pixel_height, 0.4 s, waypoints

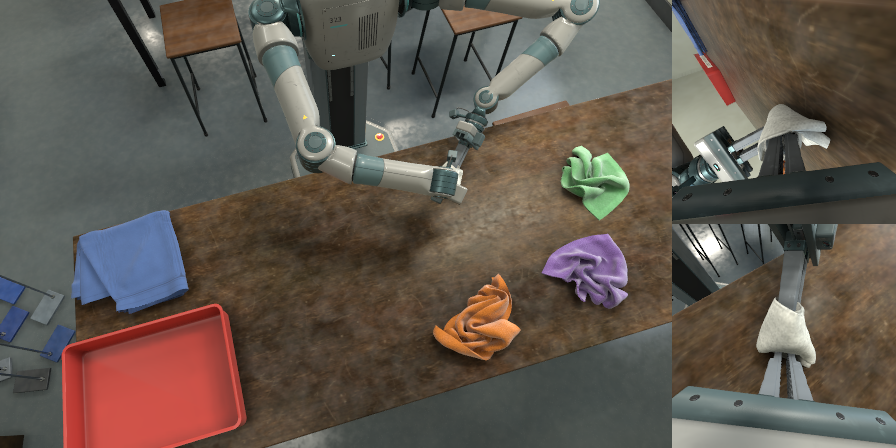R 288 1219 641, 21 91 37, 87 0 -49, 10. L 307 1201 682, -43 47 -77, 51 83 22, 4. Base. Camera 1238, -4 91 40, 100 4 0

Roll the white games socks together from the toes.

R442191019 L448176039500500500515 B500500500
